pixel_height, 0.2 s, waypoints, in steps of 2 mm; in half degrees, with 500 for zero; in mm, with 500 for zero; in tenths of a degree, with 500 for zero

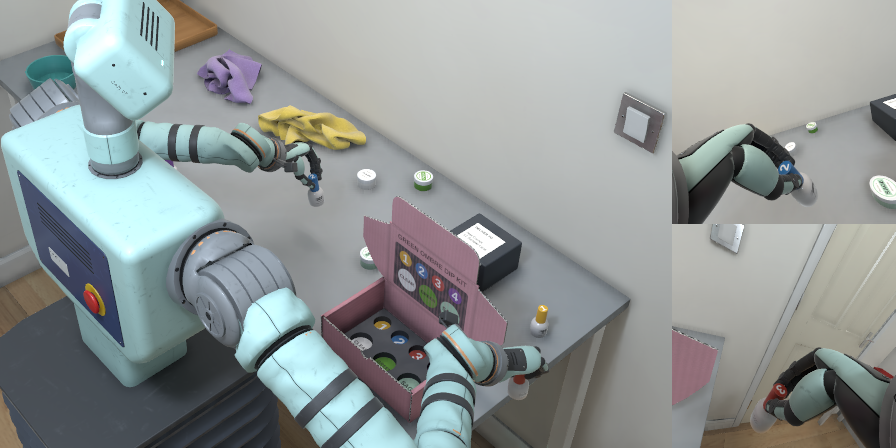R 289 1124 914, 18 90 39, 98 -21 5, 12, tips 13 25 104, 17 50 105, 4 49 105. L -47 1134 1406, 40 91 -1, -40 17 -90, 11, tips 13 -27 104, 17 -50 105, 3 -51 105. Base. Camera 2070, 0 67 75, 100 0 0

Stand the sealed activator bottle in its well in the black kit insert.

R520370473500500500488t501516495i500489496m500496498 L320192470501504499489t500485495i500508497m501509496 B500500500
